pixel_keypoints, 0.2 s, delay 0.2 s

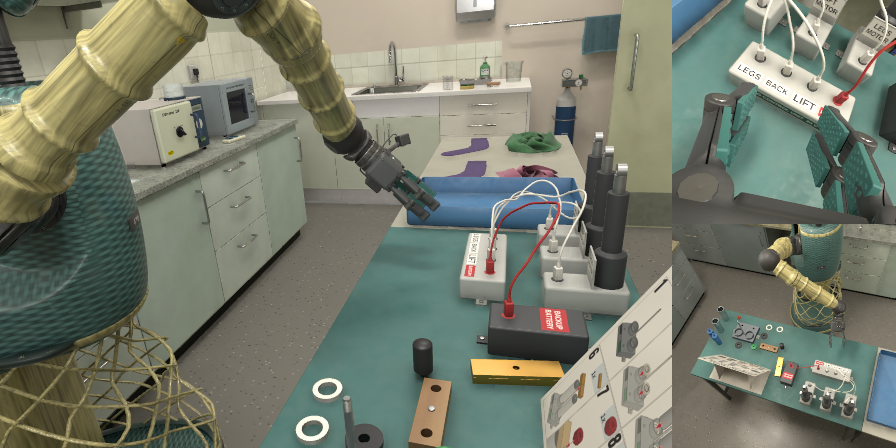R 192 -46 1036, 77 62 18, -8 36 -93, 60. Camera 519, -9 -93 -36

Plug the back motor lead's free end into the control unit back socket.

done
